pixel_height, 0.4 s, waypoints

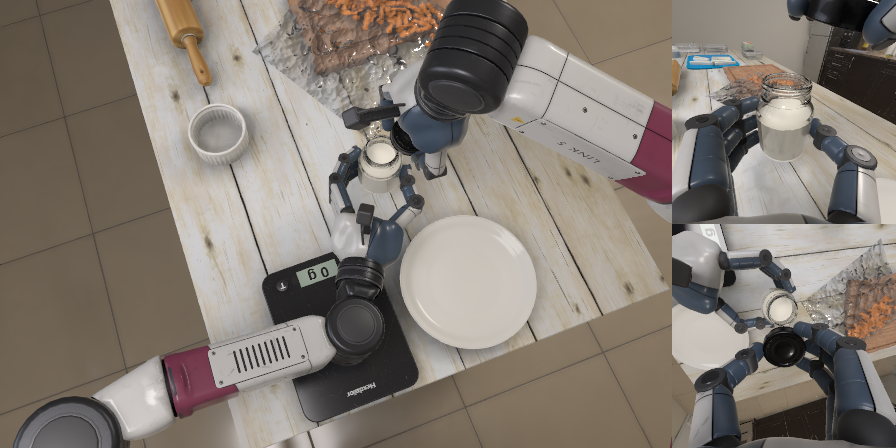R 89 616 322, -8 97 21, -29 -23 93, 43, tips 0 -30 144, 23 20 146, 0 30 146, -23 19 146. L 56 723 320, 18 15 97, 98 0 -18, 52, tips 0 35 144, 23 -35 146, 0 -34 146, -23 -33 146. Camera 830, -1 95 32, 100 1 0

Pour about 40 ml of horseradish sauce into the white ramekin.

R425125223520519517486t500531487i500483494m500480495r500483494 L328160117500500500485t500467489i500518496m500518496r500519496
